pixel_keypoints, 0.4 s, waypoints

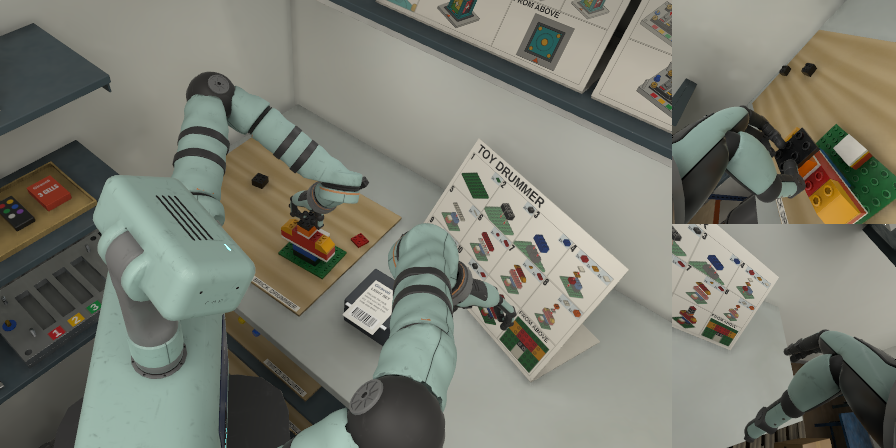R 207 150 981, -1 69 73, 100 -6 7, 81, tips 13 -10 103, 18 89 104, 3 90 105. L -63 -2 1395, 0 68 73, 81 43 -40, 10, tips 14 -23 90, 15 -54 91, 5 -37 62. Base. Camera 1140, 1 -69 -73

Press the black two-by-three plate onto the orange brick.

R648570501602648501665641501 L469441504474503505467498503t501495499i501504499m500500495 B500500500
